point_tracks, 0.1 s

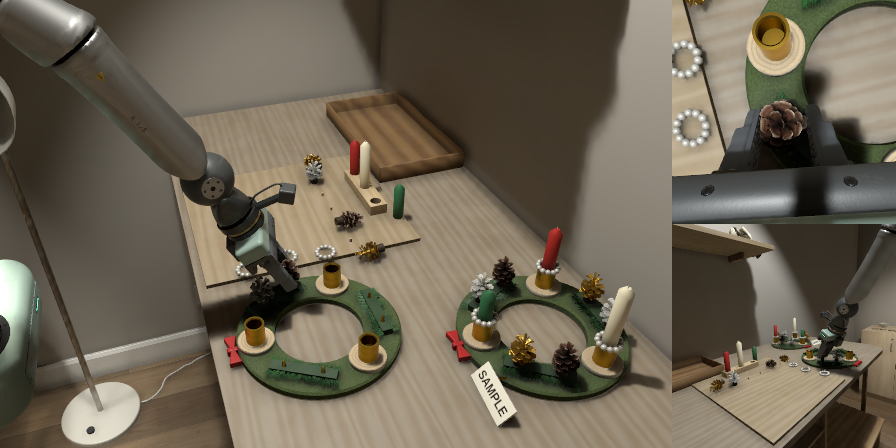R -80 83 982, 47 66 58, 13 60 -79, 35. Camera 1572, -1 -82 -57
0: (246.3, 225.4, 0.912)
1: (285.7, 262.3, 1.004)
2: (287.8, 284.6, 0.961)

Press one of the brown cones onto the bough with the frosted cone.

0: (246.4, 222.5, 0.911)
1: (285.8, 262.7, 0.997)
2: (287.4, 280.1, 0.963)
